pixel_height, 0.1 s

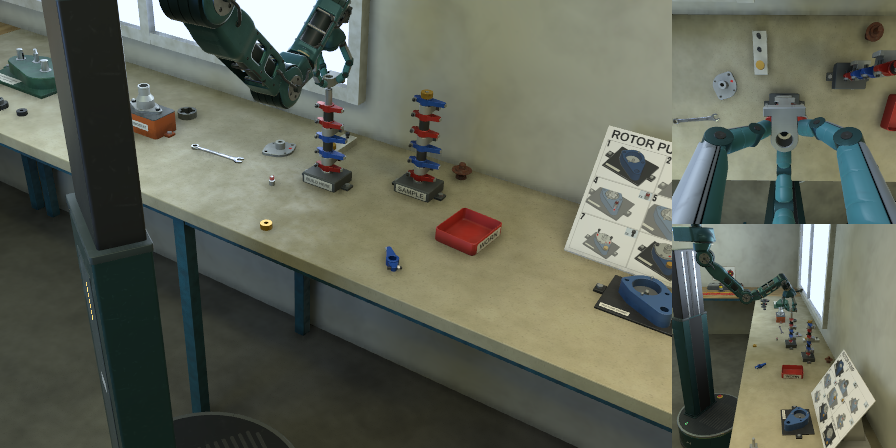R -1 746 1859, 10 98 16, 44 10 -89, 30, tips 0 -23 152, 21 12 152, -19 11 152. Base. Camera 1037, 1 53 85, 100 -2 0

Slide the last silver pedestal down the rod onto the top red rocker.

R328082277500500500485t501511495i489487494m507498497 B500500500
